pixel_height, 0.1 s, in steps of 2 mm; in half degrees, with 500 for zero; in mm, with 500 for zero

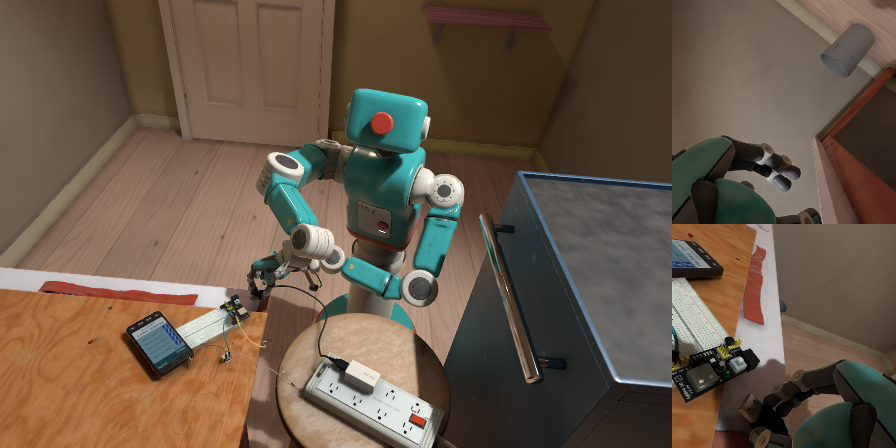R -106 655 575, -19 93 -30, -82 2 57, 13, tips 10 20 82, 16 41 83, 4 44 81, -7 28 38, -14 27 34. L -120 745 697, -73 15 -67, 68 0 -73, 20, tips 10 -16 82, 15 -46 83, 4 -46 83, -7 -26 44, -14 -26 40. Camera 1426, 4 64 77, 100 -6 0

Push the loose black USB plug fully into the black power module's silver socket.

R258295380501499499487t502507498i499493498m500500500r500500500l500500500 L261277341500500500501t500500500i500500500m500500500r500500499l500500500
